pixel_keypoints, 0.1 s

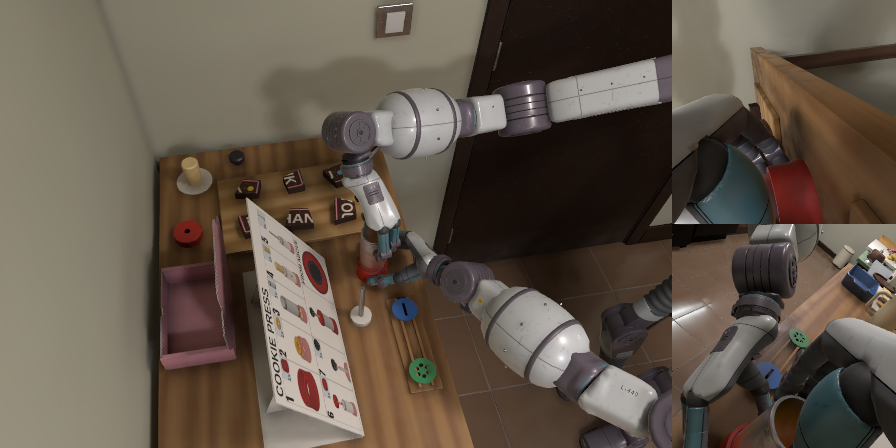R 90 31 1266, 1 59 81, 39 74 -54, 52, tips 21 14 153, 30 85 155, 6 88 155. L 90 91 1352, -86 25 44, -7 80 -60, 63, tips 22 -16 153, 30 -99 155, 5 -98 154. Base. Camera 2022, 0 -60 -80

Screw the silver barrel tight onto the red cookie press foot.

R543469501540505498541536503t502517499i500492498m500494499 L586540501537577504539540497t500473496i500516498m501511497 B500500500
